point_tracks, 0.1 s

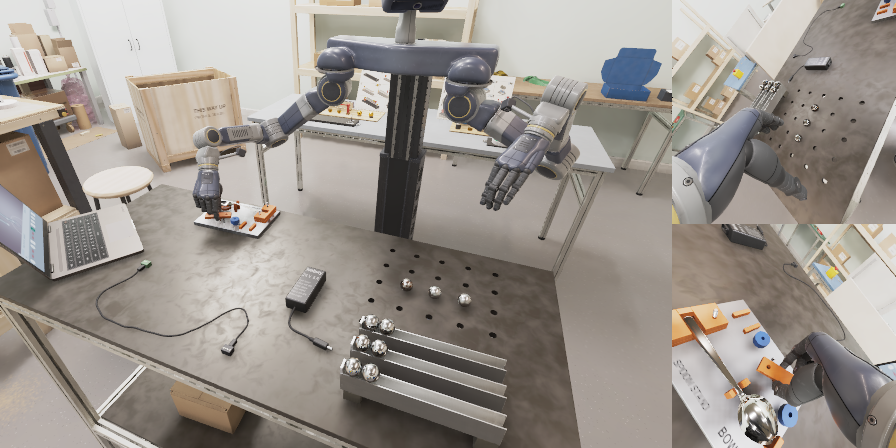R -373 -31 1141, 0 83 55, 10 55 -83, 9, tips 15 29 124, 15 63 125, 7 44 71, -10 40 63, -21 40 57. L 381 -70 832, 0 83 55, 80 -33 50, 96, tips 15 12 123, 21 -106 124, 4 -106 125, -13 -107 122, -28 -104 102. Base. Camera 645, 1 -83 -56
0: (209.6, 179.1, 1.075)
1: (217.7, 210.9, 1.153)
2: (216.1, 215.7, 1.129)
3: (0.015, 0.029, 0.124)
4: (0.015, 0.063, 0.125)
5: (0.007, 0.044, 0.071)
6: (-0.010, 0.040, 0.063)
7: (-0.021, 0.040, 0.057)
10: (514.9, 142.9, 0.765)
11: (514.4, 185.7, 0.861)
12: (485.4, 200.1, 0.803)
13: (0.015, 0.012, 0.123)
14: (0.021, -0.106, 0.124)
15: (0.004, -0.106, 0.125)
16: (-0.013, -0.107, 0.122)
17: (-0.028, -0.104, 0.102)
base: (0.000, 0.000, 0.000)

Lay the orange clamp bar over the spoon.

0: (209.2, 173.5, 1.065)
1: (217.2, 206.7, 1.139)
2: (216.1, 210.0, 1.123)
3: (0.016, 0.043, 0.120)
4: (0.017, 0.050, 0.121)
5: (0.007, 0.044, 0.069)
6: (-0.010, 0.040, 0.061)
7: (-0.021, 0.041, 0.056)
10: (515.0, 142.9, 0.765)
11: (514.5, 185.6, 0.861)
12: (485.5, 200.1, 0.803)
